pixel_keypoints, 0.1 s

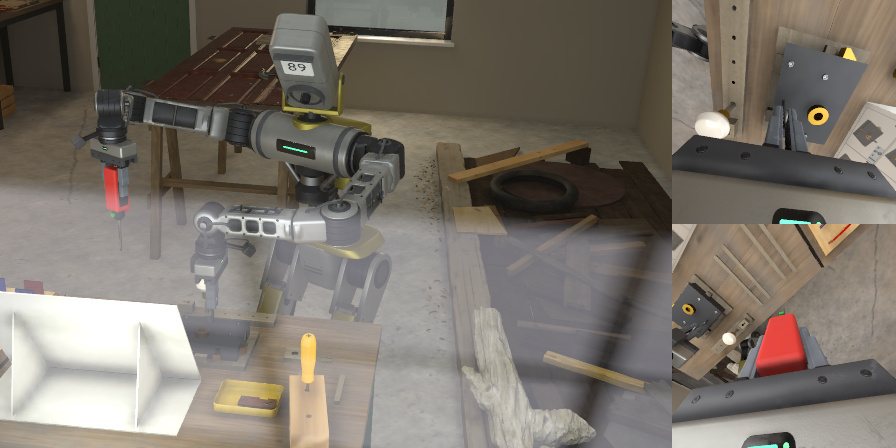R -520 -83 1984, -3 92 39, -81 -26 53, 42. L -283 180 1917, -4 92 40, -14 39 -91, 5. Base. Camera 1027, 3 -92 -39

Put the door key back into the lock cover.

R277373500289450501274442498 L375550502376623503378618500 B500500500
